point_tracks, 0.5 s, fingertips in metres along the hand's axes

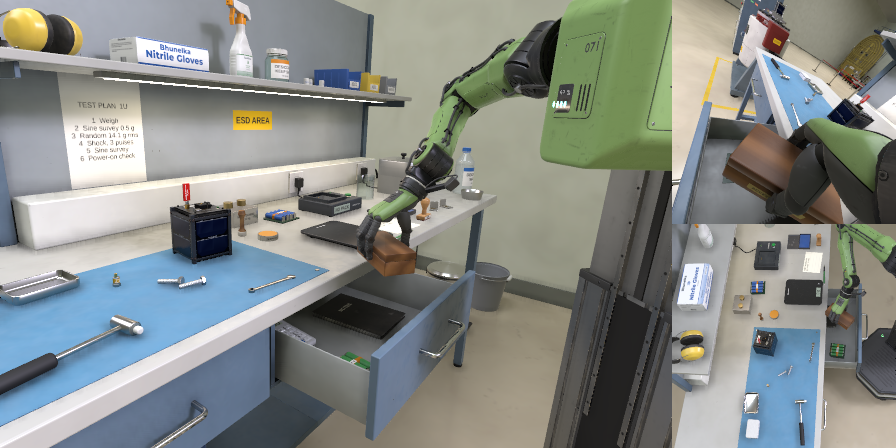R 109 62 893, -5 98 21, -94 2 -33, 64, tips 14 9 125, 21 88 126, 4 88 125, -12 88 122. Camera 532, 4 -96 -26
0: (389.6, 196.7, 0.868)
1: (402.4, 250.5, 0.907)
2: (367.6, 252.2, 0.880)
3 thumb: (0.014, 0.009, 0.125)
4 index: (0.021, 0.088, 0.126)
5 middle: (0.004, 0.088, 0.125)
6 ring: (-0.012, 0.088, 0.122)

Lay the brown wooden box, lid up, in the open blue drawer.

0: (389.3, 198.4, 0.850)
1: (396.9, 251.3, 0.898)
2: (374.9, 256.8, 0.855)
3 thumb: (0.016, 0.053, 0.113)
4 index: (0.021, 0.062, 0.123)
5 middle: (0.005, 0.073, 0.123)
6 ring: (-0.012, 0.081, 0.122)
